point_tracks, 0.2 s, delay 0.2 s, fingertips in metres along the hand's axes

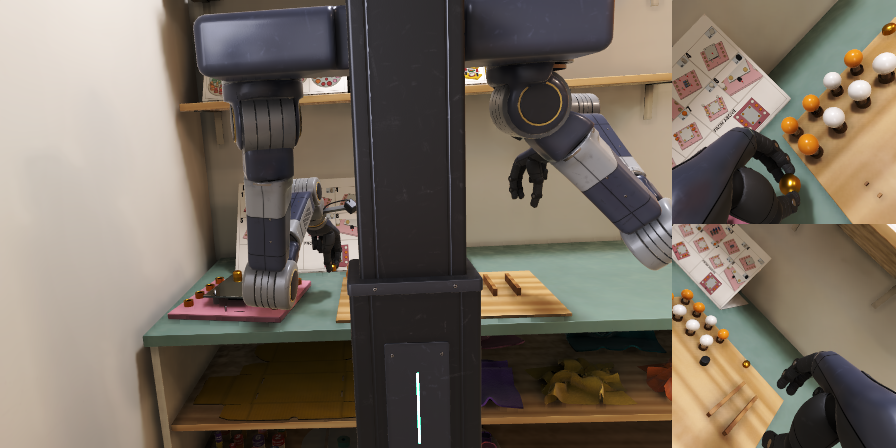R 432 -61 1189, 3 94 34, -22 -32 92, 50, tips 15 14 124, 24 79 126, 6 79 125, -10 41 66, -22 39 60. L -12 105 1342, 6 98 20, -29 21 -93, 17, tips 15 -31 124, 23 -63 125, 6 -62 125, -10 -43 56, -22 -42 51. Base. Camera 460, -6 -98 -20
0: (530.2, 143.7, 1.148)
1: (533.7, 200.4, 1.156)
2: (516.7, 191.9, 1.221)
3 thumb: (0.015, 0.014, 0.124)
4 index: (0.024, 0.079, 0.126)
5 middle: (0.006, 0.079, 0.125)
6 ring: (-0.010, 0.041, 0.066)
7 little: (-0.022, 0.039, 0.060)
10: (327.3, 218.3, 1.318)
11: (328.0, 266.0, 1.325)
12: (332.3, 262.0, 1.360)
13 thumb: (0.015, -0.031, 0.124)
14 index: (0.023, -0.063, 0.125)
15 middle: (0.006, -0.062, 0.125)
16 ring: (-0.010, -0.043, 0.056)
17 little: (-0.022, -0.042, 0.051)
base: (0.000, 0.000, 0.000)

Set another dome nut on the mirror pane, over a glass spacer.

0: (530.1, 143.6, 1.148)
1: (533.6, 200.3, 1.156)
2: (516.6, 191.8, 1.221)
4 index: (0.024, 0.080, 0.126)
10: (291.4, 217.3, 1.358)
11: (293.5, 262.9, 1.372)
12: (296.1, 260.6, 1.392)
13 thumb: (0.017, -0.045, 0.120)
14 index: (0.023, -0.055, 0.123)
15 middle: (0.005, -0.057, 0.123)
16 ring: (-0.010, -0.044, 0.055)
17 little: (-0.021, -0.042, 0.051)
